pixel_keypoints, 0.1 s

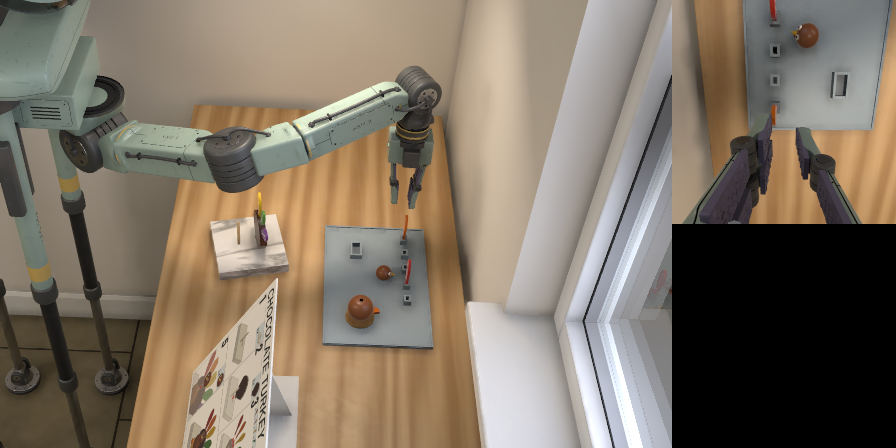R 136 -59 1868, -6 77 63, -100 -5 -4, 22. Base. Camera 1377, 5 -72 -69

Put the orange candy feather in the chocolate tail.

R577388504581461504561460504 B500500500
